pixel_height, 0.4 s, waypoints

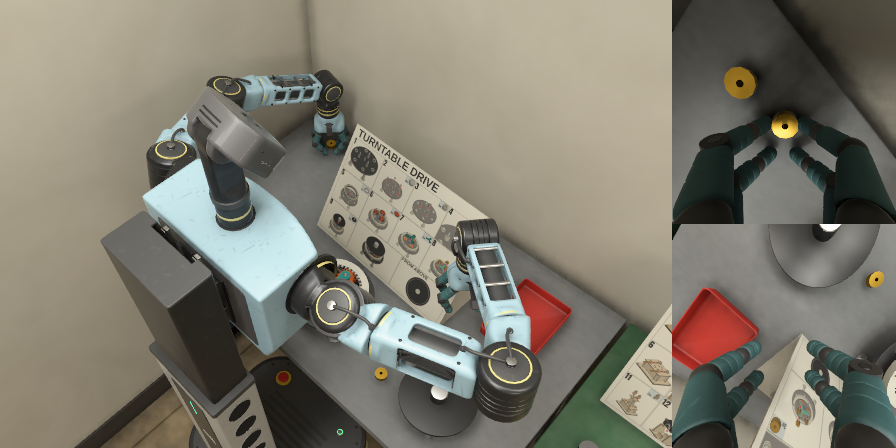R 223 1159 692, 0 100 0, -100 0 -2, 46, tips 19 -31 131, 19 31 131, -19 31 131, -19 -31 131. L -65 1293 1287, 0 100 0, 100 0 2, 24, tips 18 21 131, 19 -19 131, -19 -16 130, -19 14 130. Base. Camera 1310, -3 79 61, 100 4 0

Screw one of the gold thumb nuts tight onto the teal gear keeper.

R462299151501500500499i500500500m500500500r500500500 L330146017500500500482t500484495i500523491m500519492r500482491 B500500500
